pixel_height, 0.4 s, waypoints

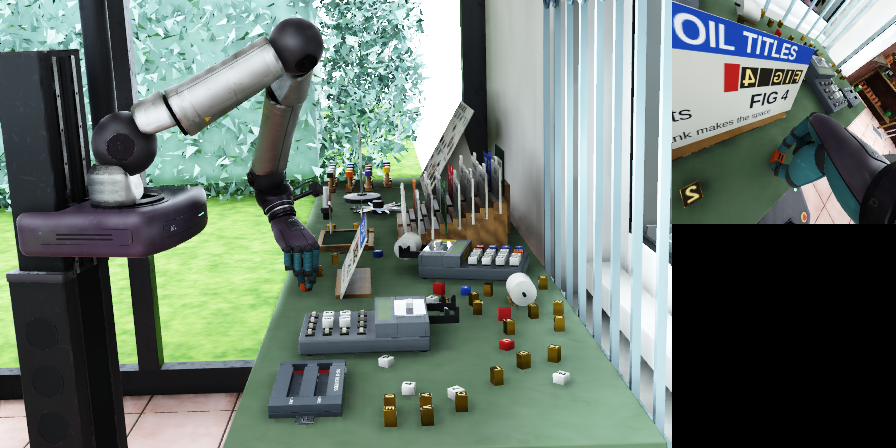R -86 482 1741, 0 100 0, 53 0 -85, 6, tips 15 30 124, 16 58 125, 6 43 71, -10 40 63, -21 39 57. Base. Camera 501, -1 21 98, 100 5 0

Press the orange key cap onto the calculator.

R305272046500471500494t501511497i502489496m500500495r500500496l500501496 B500500500
